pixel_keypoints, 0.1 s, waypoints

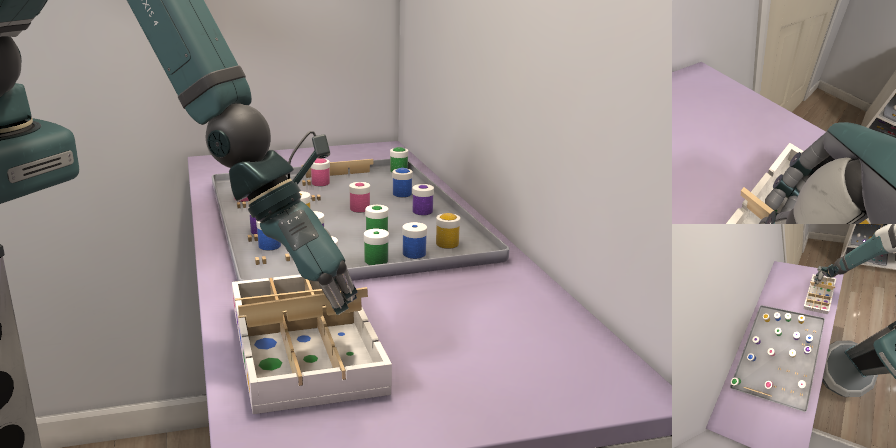R 10 93 913, 34 70 63, 36 51 -78, 1, tips 12 28 126, 20 45 119, 5 43 112. Base. Camera 504, -2 -93 -37

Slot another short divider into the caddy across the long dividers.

R474524503505617502510629506t500502500i500501500m500499500 B500500500
